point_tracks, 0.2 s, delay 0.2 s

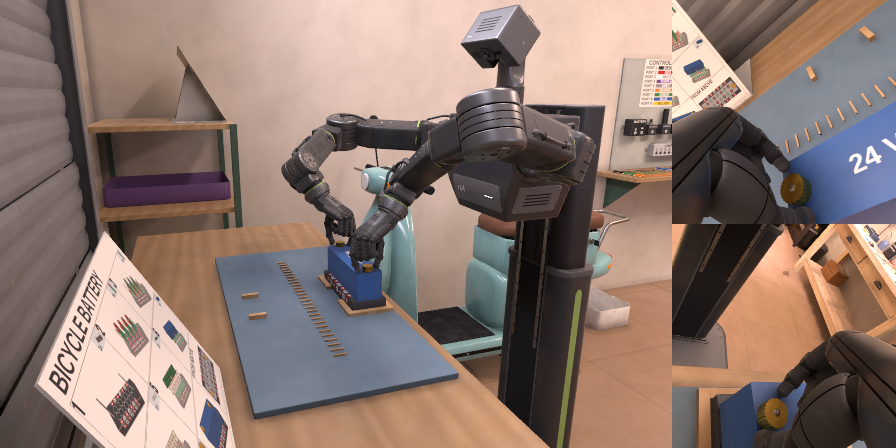R 11 42 1193, 1 97 26, 93 8 -36, 19, tips 13 18 104, 13 61 105, 5 37 62, -8 34 55, -18 33 50. L 66 86 1027, 1 97 26, 86 -14 49, 20, tips 13 -17 104, 12 -63 106, 5 -37 62, -9 -34 56, -18 -33 50. Base. Camera 461, -1 -97 -26
0: (339.1, 191.7, 1.162)
1: (332.2, 239.3, 1.200)
2: (347.0, 240.8, 1.186)
3: (0.013, 0.018, 0.104)
4: (0.013, 0.061, 0.105)
5: (0.005, 0.037, 0.062)
6: (-0.008, 0.034, 0.055)
7: (-0.018, 0.033, 0.050)
10: (367.0, 208.2, 0.996)
11: (374.2, 262.3, 1.037)
12: (358.4, 265.7, 1.017)
13: (0.013, -0.017, 0.104)
14: (0.012, -0.063, 0.106)
15: (0.005, -0.037, 0.062)
16: (-0.009, -0.034, 0.056)
17: (-0.018, -0.033, 0.050)
base: (0.000, 0.000, 0.000)

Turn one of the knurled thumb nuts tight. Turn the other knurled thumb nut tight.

0: (339.3, 191.8, 1.162)
1: (333.3, 239.3, 1.200)
2: (345.4, 240.8, 1.189)
3: (0.013, 0.022, 0.104)
4: (0.013, 0.056, 0.105)
6: (-0.009, 0.033, 0.055)
10: (366.9, 208.3, 0.998)
11: (372.6, 262.7, 1.036)
12: (360.2, 265.3, 1.021)
13: (0.013, -0.022, 0.104)
14: (0.012, -0.056, 0.106)
